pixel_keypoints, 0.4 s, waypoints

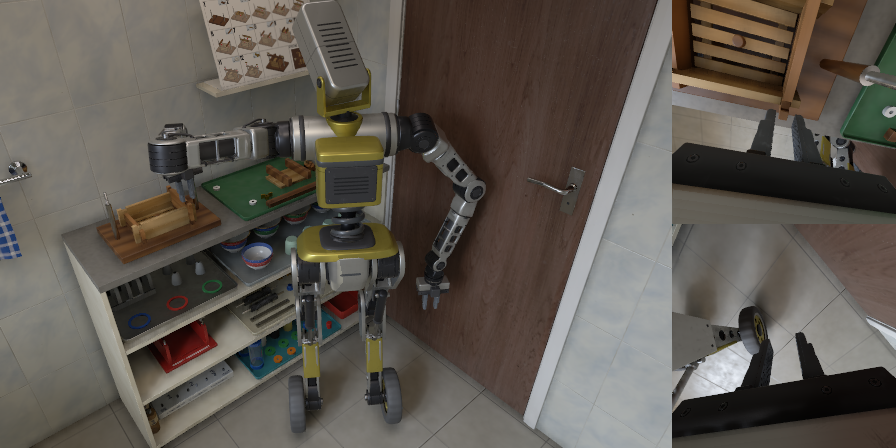R 348 301 1869, 0 83 55, 99 -6 9, 30. L -467 -88 1582, 0 83 55, 76 -36 54, 22. Base. Camera 1743, 0 -84 -55

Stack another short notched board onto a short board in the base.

R595582500 L376379565387426560375430564 B500500500
